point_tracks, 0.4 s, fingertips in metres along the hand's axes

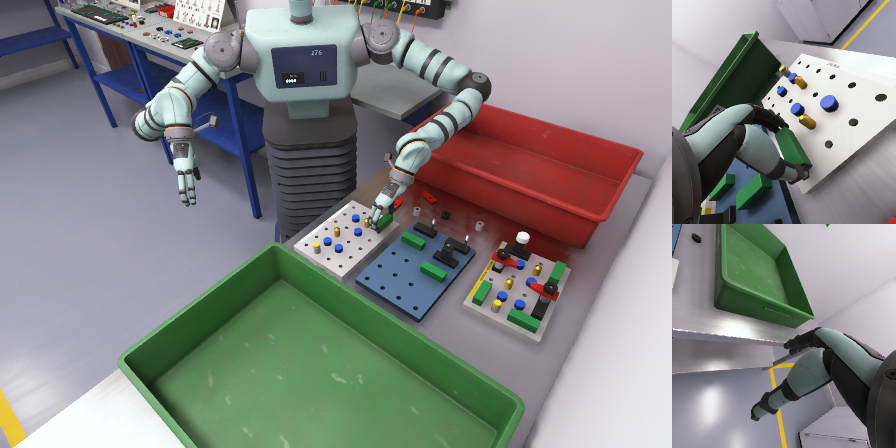R -344 -86 989, 3 74 67, 8 67 -74, 81, tips 13 -10 103, 18 89 104, 3 90 105. L 127 -11 1105, 3 74 67, 66 -51 54, 57, tips 12 -5 105, 20 -75 105, 6 -75 105. Base. Camera 783, -3 -74 -67
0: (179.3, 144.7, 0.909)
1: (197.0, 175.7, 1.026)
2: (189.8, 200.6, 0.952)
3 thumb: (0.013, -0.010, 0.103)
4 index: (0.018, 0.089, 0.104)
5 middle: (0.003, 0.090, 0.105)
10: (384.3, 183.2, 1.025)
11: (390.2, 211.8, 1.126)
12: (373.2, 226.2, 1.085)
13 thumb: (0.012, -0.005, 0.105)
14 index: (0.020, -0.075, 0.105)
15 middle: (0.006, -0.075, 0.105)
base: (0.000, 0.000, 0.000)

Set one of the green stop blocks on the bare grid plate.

0: (179.2, 144.8, 0.909)
1: (197.0, 175.7, 1.027)
2: (189.8, 200.7, 0.952)
10: (384.1, 186.3, 1.032)
11: (388.4, 215.7, 1.130)
12: (374.7, 227.4, 1.096)
13 thumb: (0.013, -0.022, 0.104)
14 index: (0.019, -0.067, 0.105)
15 middle: (0.005, -0.065, 0.104)
